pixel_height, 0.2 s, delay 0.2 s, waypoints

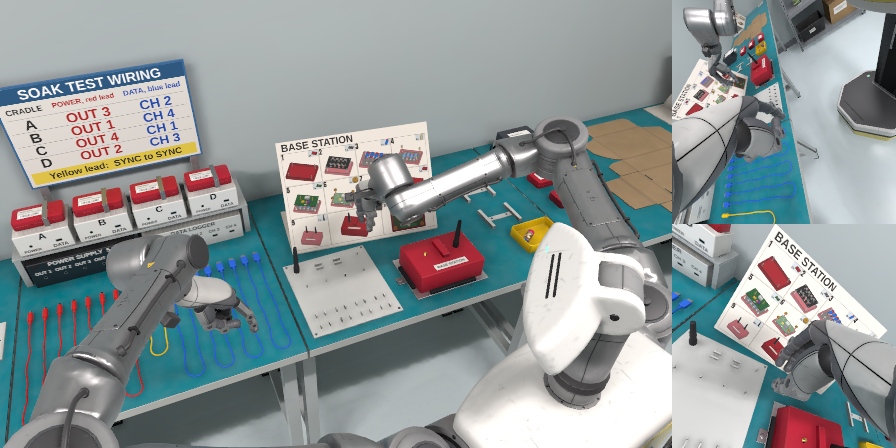R 65 833 995, 2 100 -1, -23 1 97, 19, tips 16 33 135, 25 68 135, 7 69 136, -11 44 71. L -225 767 597, -12 99 -8, -80 -14 -59, 0, tips 27 -85 102, 31 -119 131, 6 -44 70, -11 -41 63. Base. Camera 998, -1 65 76, 100 1 0

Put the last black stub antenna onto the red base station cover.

R321228146499410502501t500500500i501500500m500500500r500500500 L215336230500500499500t500500500i500500500m501500499r500501501 B500500500
